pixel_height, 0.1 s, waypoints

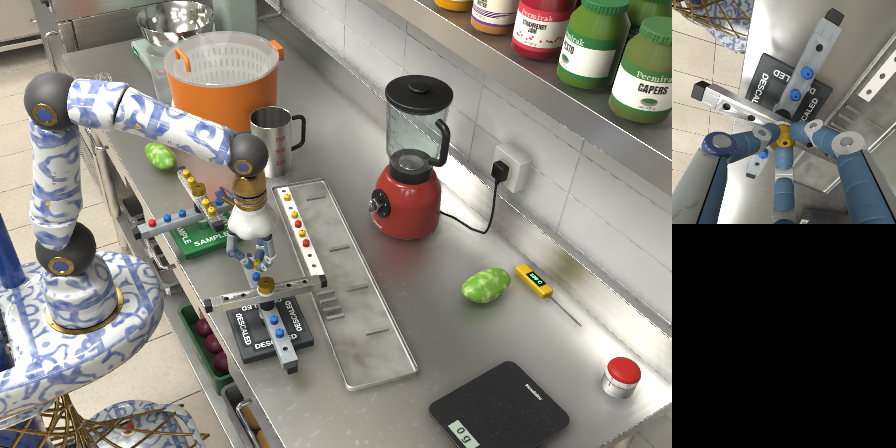R -138 927 960, 1 100 0, 96 -1 29, 12, tips 0 -13 147, 13 7 146, -12 7 147. Base. Camera 1107, 1 65 76, 100 -2 0

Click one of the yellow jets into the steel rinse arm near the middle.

R242282153499516501489t500511495i487492493m514491492 B500500500
